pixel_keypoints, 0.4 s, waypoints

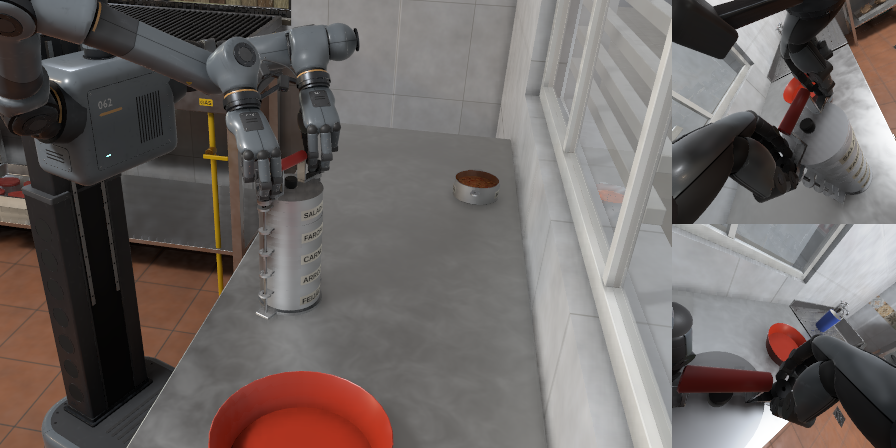R -125 -62 1148, -3 88 47, 39 45 -81, 21, tips 16 27 123, 25 65 124, 6 64 124, -13 42 58. L -43 -118 1257, -3 88 47, -32 -46 83, 19, tips 17 -29 123, 25 -63 124, 6 -66 124, -14 -43 56. Base. Camera 764, 3 -88 -47

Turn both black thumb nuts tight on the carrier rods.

R427348500420439498436453501t500497500i500503500m500503500r500500499 L478316499473400501481414498t500503500i500498500m500496500r500500500 B500500500
